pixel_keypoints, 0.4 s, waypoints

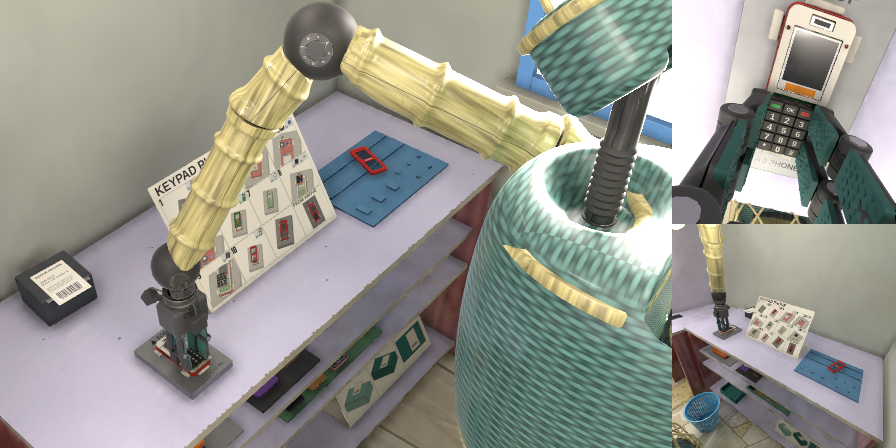R -285 248 1561, -2 76 65, 64 -49 59, 33. Camera 1264, 1 -76 -65

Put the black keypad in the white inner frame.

R346626500344700502362679499
